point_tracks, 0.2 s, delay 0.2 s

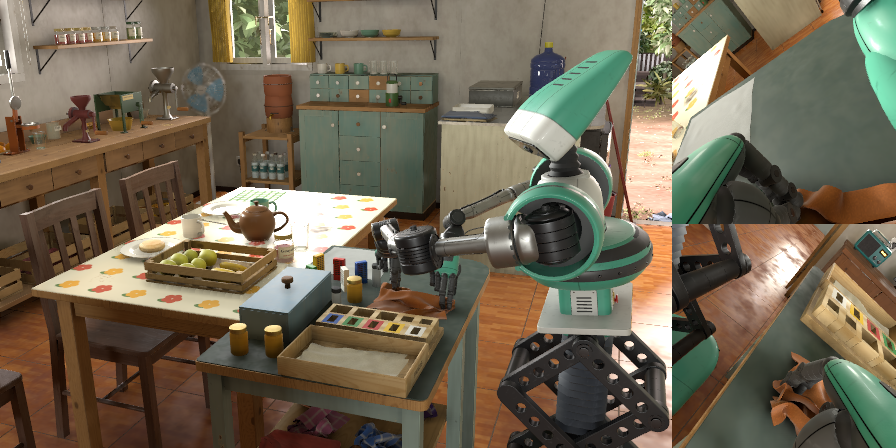R 318 206 1962, 1 96 29, -34 28 -90, 88, tips 15 -5 124, 24 97 126, 6 100 125, -10 40 66, -22 39 60. L 169 170 2020, 3 96 29, -16 29 -94, 0, tips 15 -40 124, 24 -47 125, 6 -49 126, -10 -43 56, -22 -42 51. Base. Camera 1594, -2 -96 -29
0: (450.3, 256.4, 1.927)
1: (452.6, 289.7, 2.011)
2: (445.0, 304.2, 1.914)
3: (0.015, -0.005, 0.124)
4: (0.024, 0.097, 0.126)
5: (0.006, 0.100, 0.125)
6: (-0.010, 0.040, 0.066)
7: (-0.022, 0.039, 0.060)
10: (393.3, 242.7, 1.985)
11: (393.4, 283.5, 2.011)
12: (393.9, 280.9, 2.030)
13: (0.015, -0.040, 0.124)
14: (0.024, -0.047, 0.125)
15: (0.006, -0.049, 0.126)
16: (-0.010, -0.043, 0.056)
17: (-0.022, -0.042, 0.051)
base: (0.000, 0.000, 0.000)

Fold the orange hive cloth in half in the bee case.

0: (451.0, 250.0, 1.920)
1: (453.0, 283.9, 2.001)
2: (446.0, 297.5, 1.911)
3: (0.015, 0.000, 0.125)
4: (0.024, 0.094, 0.126)
5: (0.006, 0.096, 0.125)
7: (-0.022, 0.039, 0.059)
10: (393.3, 242.6, 1.986)
11: (393.4, 283.4, 2.011)
12: (393.9, 280.8, 2.030)
13: (0.020, -0.076, 0.105)
14: (0.018, -0.031, 0.117)
15: (0.003, -0.030, 0.114)
16: (-0.011, -0.042, 0.056)
17: (-0.021, -0.042, 0.051)
